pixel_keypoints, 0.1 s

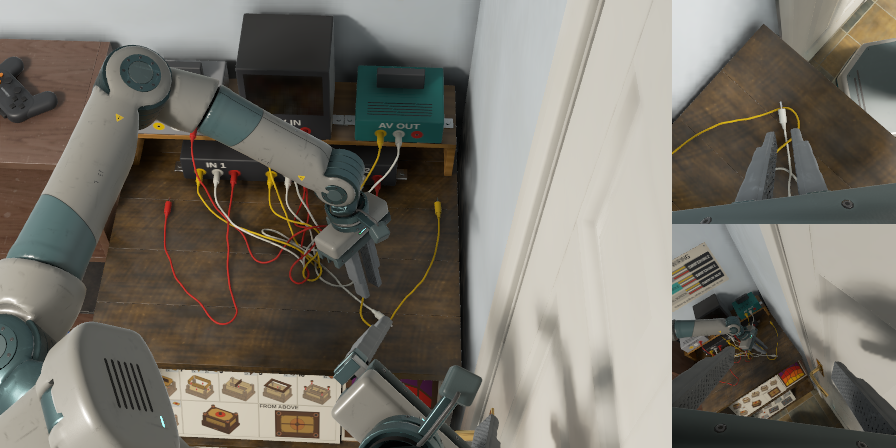R 93 150 922, 23 -19 95, 73 68 -4, 128. L 56 105 1665, 20 68 70, -68 61 -40, 20. Base. Camera 1527, -1 -56 -83

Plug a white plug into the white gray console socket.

R576806499539653499651810499 L530539500535618500550597500 B500500500
